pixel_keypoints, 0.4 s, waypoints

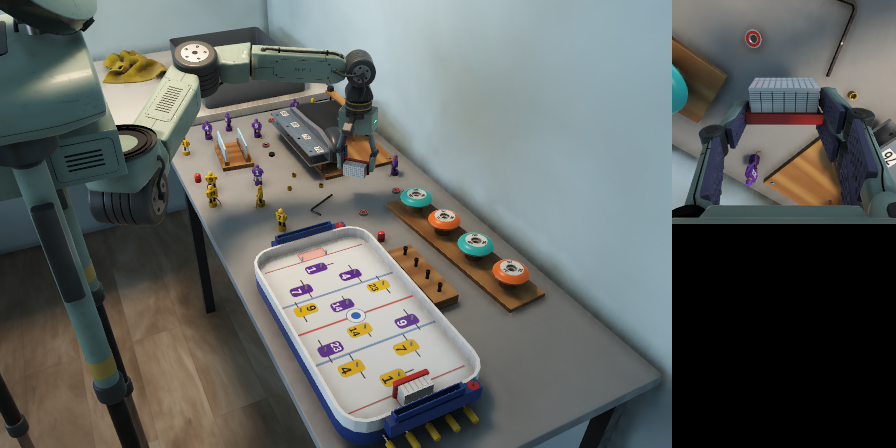R 53 -156 1476, 0 81 59, -93 -22 29, 65. Base. Camera 1608, 0 -81 -59

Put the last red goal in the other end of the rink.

R514352464525427458502410473 B500500500
